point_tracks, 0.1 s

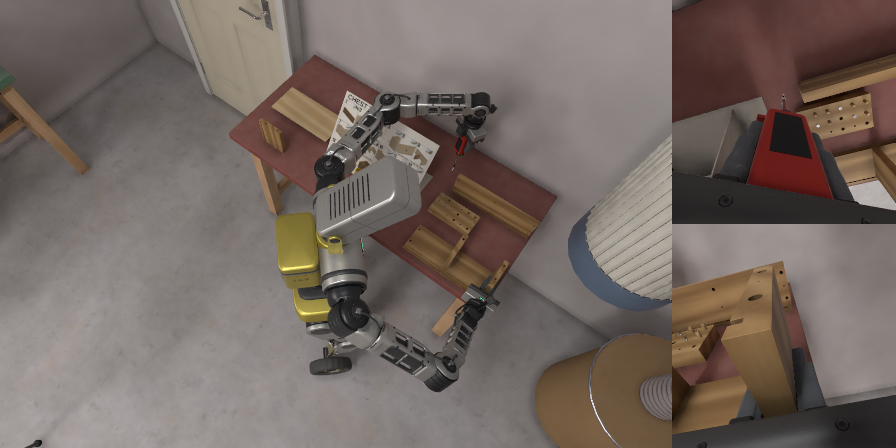R 549 202 1559, 61 -59 54, 78 55 -28, 18. L 455 -285 1579, 1 43 90, 37 84 -40, 42. Base. Camera 1580, -2 -43 -90
0: (476.3, 303.9, 1.494)
1: (486.4, 277.4, 1.564)
2: (495.9, 283.7, 1.553)
10: (471.8, 121.7, 1.471)
11: (467.1, 149.7, 1.567)
12: (458.7, 136.4, 1.592)
base: (0.000, 0.000, 0.000)

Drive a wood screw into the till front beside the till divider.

0: (477.0, 303.4, 1.485)
1: (489.5, 278.3, 1.552)
2: (494.5, 281.7, 1.547)
10: (471.8, 121.5, 1.469)
11: (466.5, 148.5, 1.567)
12: (459.4, 137.3, 1.588)
